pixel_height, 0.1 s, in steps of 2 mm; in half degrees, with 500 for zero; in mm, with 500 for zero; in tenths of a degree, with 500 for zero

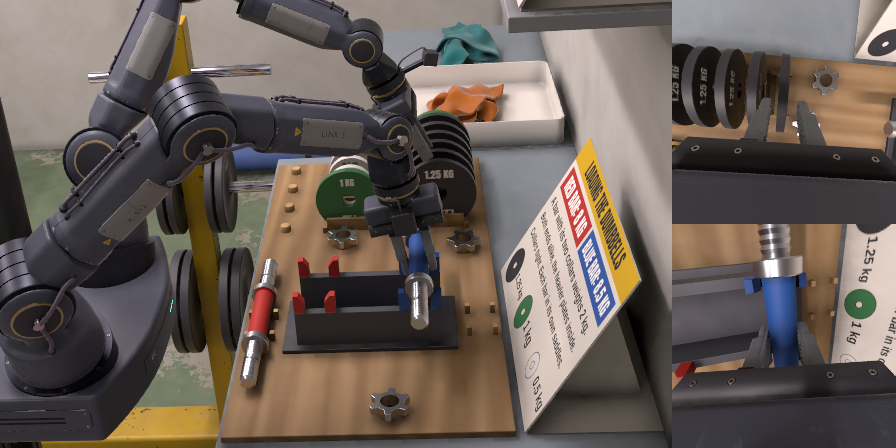R 63 887 1439, 20 98 -1, 98 -20 -5, 29. L 96 846 1757, 43 90 -2, -5 0 -100, 29. Base. Camera 1853, -4 49 87, 100 7 0

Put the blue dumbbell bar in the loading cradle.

R418271476500500500471 L424147503 B500500500
